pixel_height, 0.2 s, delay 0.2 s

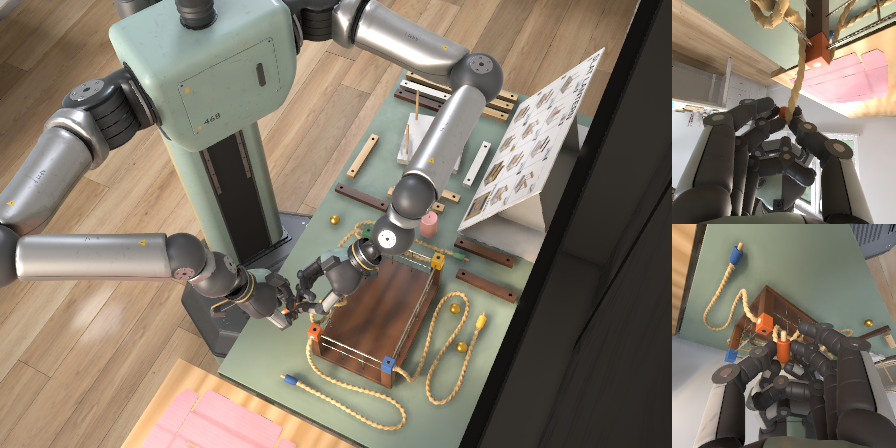R -167 1262 592, 43 89 14, -32 0 95, 11, tips 0 -15 146, 23 24 147, 0 13 147, -23 -21 97. L -140 1248 601, -76 61 -24, 30 0 -96, 1, tips 0 14 146, 23 -20 147, 0 -5 145, -23 22 98. Base. Camera 1442, -5 85 52, 100 6 0

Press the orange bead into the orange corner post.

R288306181500500500489t500498497i500500500m500490496r500500500 L301299195500500500514t500503499i500500500m500487502r500500501 B500500500
